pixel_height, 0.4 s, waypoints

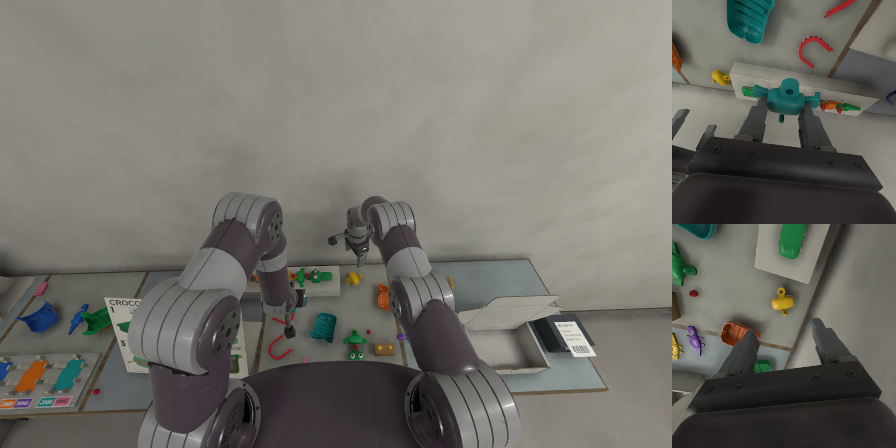R 72 831 555, 0 100 1, -47 -1 88, 75. L -137 787 366, 0 90 44, -100 1 -1, 44. Base. Head -2 49. Camera 1016, 0 76 65, 100 0 0

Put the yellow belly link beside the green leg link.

R352269083 L296310126500500500490
